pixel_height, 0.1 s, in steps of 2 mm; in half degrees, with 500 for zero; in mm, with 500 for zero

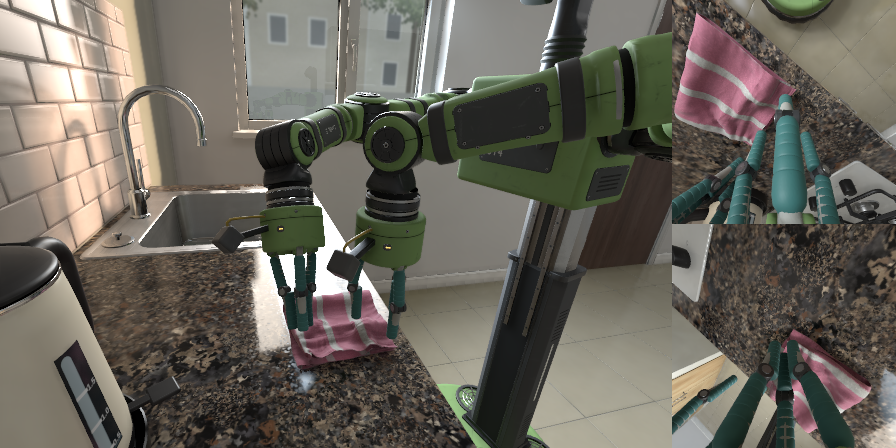R -36 270 352, 13 90 -41, -96 22 17, 10. L 71 270 370, 0 100 0, 98 0 -19, 52. Camera 1251, 1 36 93, 100 -4 0

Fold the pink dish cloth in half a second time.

R319332480505500501490 L391321490500486500509
